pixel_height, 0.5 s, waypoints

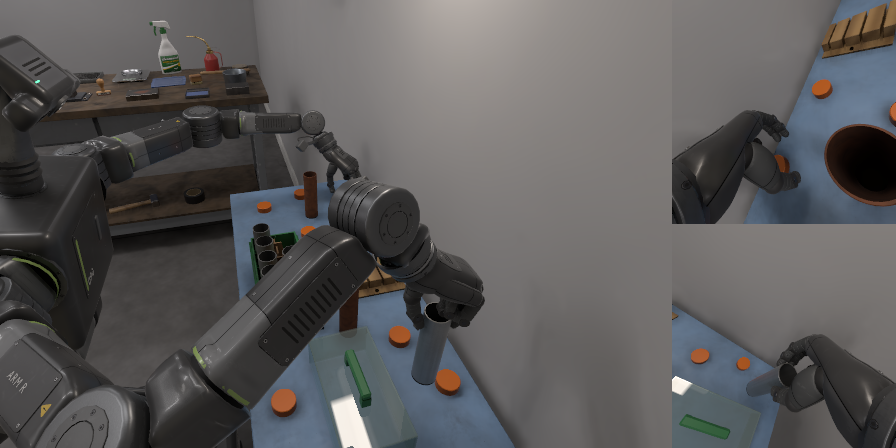R 135 413 366, 0 100 0, 97 0 24, 30, tips 15 25 124, 24 70 125, 6 71 125, -10 41 57, -22 41 51. L 22 604 1035, 1 100 0, -91 1 42, 57, tips 15 -11 124, 24 -82 125, 6 -83 125, -10 -40 66, -21 -39 60. Base. Camera 659, 0 57 82, 100 0 0

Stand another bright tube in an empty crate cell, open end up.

R374253278501469500485t501516496i499492498m500491497r499501499l501499500 L342191056500500500501t500500500i500500500m500500500r500500500l500500499 B500500500
